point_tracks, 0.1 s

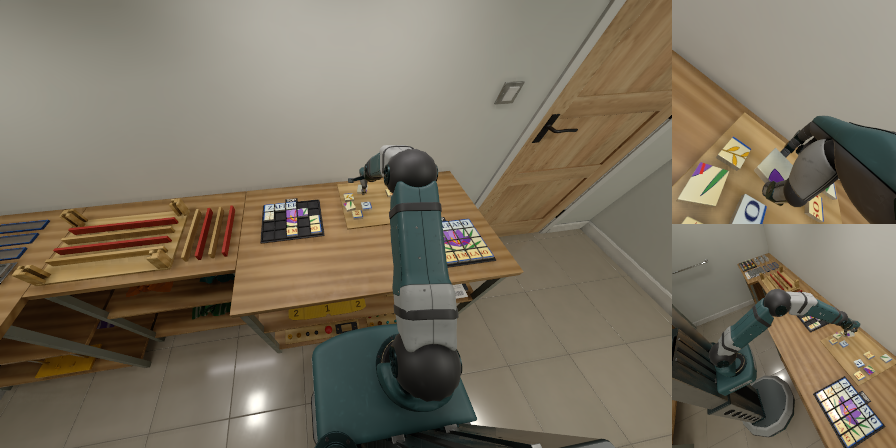R 121 -164 1032, 0 59 81, -2 -81 59, 26, tips 15 18 124, 15 74 125, 7 44 63. Base. Head -8 51. Camera 796, 0 -63 -78
0: (364.7, 165.6, 0.935)
1: (362.3, 190.4, 1.019)
2: (361.3, 183.1, 1.046)
3: (0.015, 0.018, 0.124)
4: (0.015, 0.074, 0.125)
5: (0.007, 0.044, 0.063)
base: (0.000, 0.000, 0.000)
head: (-0.141, 0.891)

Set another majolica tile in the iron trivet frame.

0: (349.7, 167.8, 0.922)
1: (347.9, 191.3, 1.011)
2: (347.1, 186.3, 1.028)
3: (0.016, 0.028, 0.123)
4: (0.016, 0.064, 0.123)
5: (0.007, 0.044, 0.064)
head: (-0.141, 0.890)
